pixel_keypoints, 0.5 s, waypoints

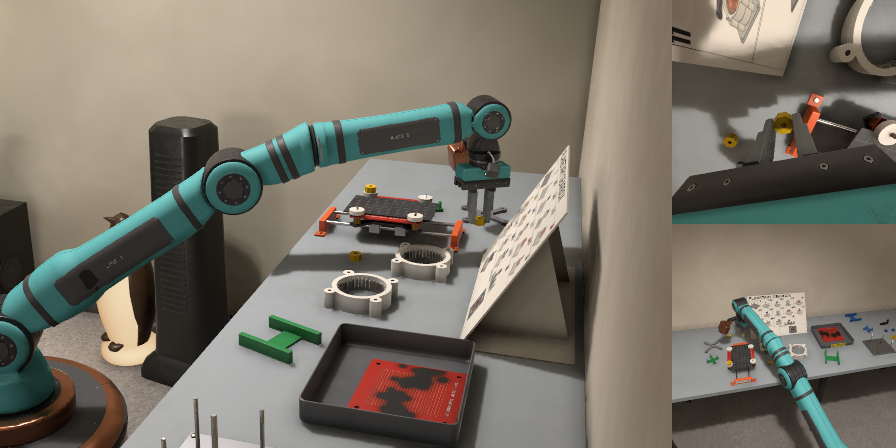R 315 -15 1796, -1 94 35, -96 9 -27, 24. Base. Camera 687, 2 -94 -35

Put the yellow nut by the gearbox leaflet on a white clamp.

R602381492602457498596464487 B500500500
